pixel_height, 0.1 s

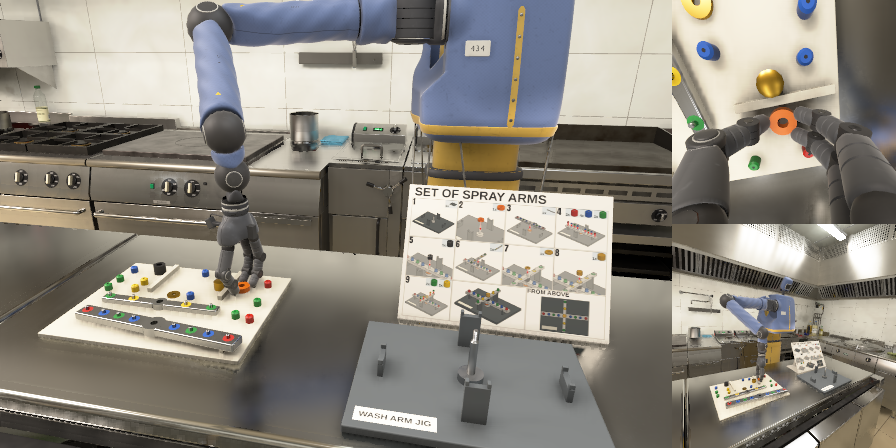R -225 533 1005, 1 100 1, 46 -2 89, 29, tips 0 -30 176, 15 22 178, -15 20 178. Base. Camera 565, 0 36 93, 100 0 0

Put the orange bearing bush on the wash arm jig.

R241281031501500500485t500506499i500495499m500497499 B500500500
